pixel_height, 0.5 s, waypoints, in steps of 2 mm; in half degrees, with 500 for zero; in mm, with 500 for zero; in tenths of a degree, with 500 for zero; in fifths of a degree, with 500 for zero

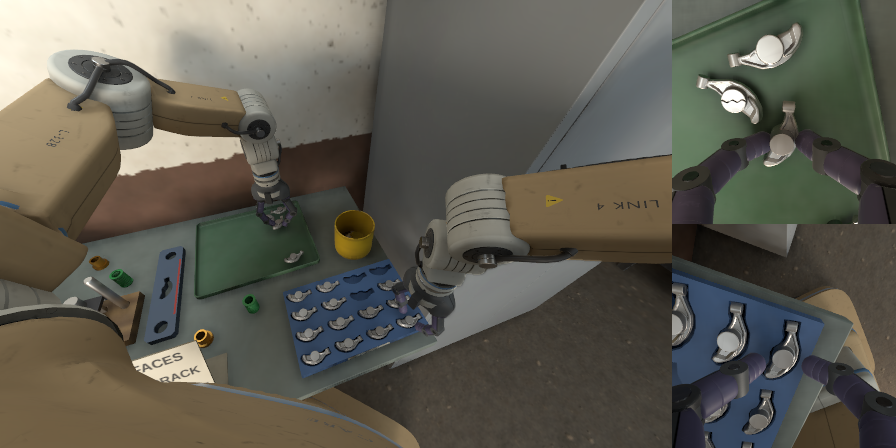R 153 485 194, -1 100 1, 59 1 -81, 26, tips 0 -22 146, 0 21 147. L -162 498 467, 0 100 0, 100 0 4, 15, tips 0 16 145, 0 -16 146. Base. Head 25 47. Camera 1347, 0 73 68, 100 0 0

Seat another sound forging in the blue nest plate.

R428313450515541549501t500501500i500501500 L286216450486516475485t500490496i500515494 B500500500 E499500
